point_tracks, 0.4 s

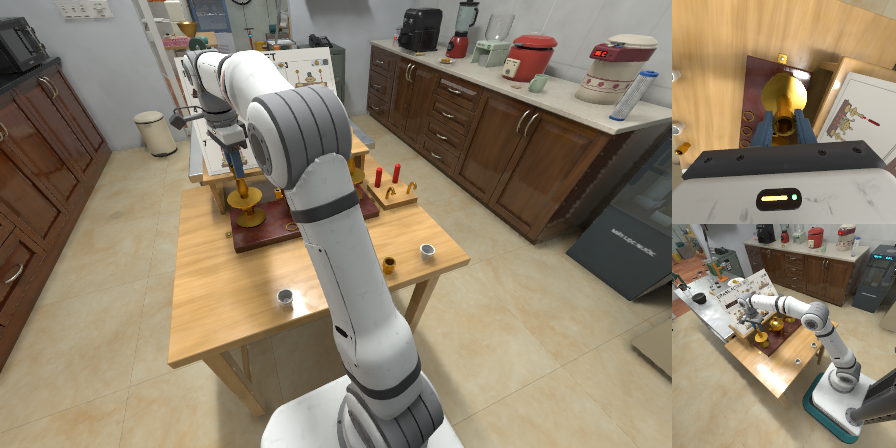R -256 -140 670, 0 73 68, -64 -53 56, 29. Base. Head -23 43. Camera 550, 0 -73 -68
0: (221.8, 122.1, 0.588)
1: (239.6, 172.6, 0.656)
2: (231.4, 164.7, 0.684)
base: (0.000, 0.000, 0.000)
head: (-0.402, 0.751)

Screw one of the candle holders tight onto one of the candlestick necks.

0: (222.6, 122.3, 0.589)
1: (234.3, 170.7, 0.663)
2: (238.1, 166.6, 0.678)
